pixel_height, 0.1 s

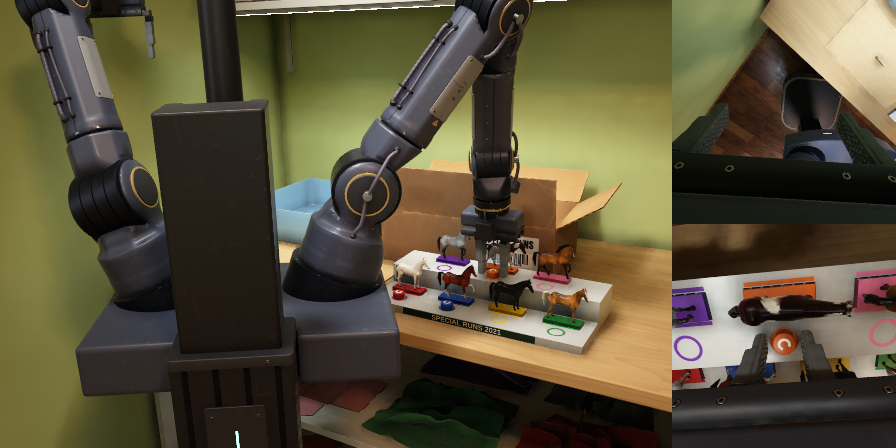R 288 492 1236, 6 99 8, 83 0 -56, 33. L -447 61 1437, 0 100 0, 100 0 4, 110. Base. Camera 565, -1 30 95, 100 4 0

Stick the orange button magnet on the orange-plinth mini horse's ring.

R492266077500500500500 L121053504500500500500 B500500500
